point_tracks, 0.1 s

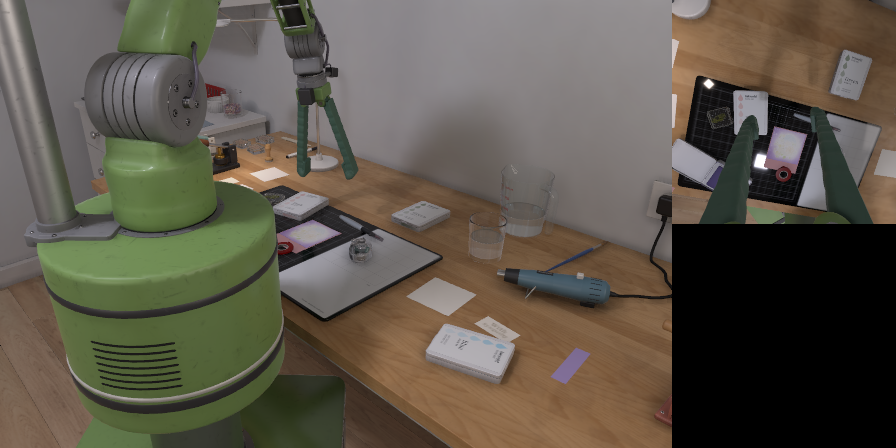R -22 -134 1429, 15 86 49, 90 9 -42, 108. Camera 1385, -2 -90 -44
0: (318.4, 123.7, 1.370)
1: (303.7, 168.0, 1.456)
2: (349.6, 170.3, 1.402)

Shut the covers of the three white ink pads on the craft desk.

0: (295.6, 118.7, 1.386)
1: (279.3, 165.0, 1.459)
2: (327.0, 164.6, 1.422)
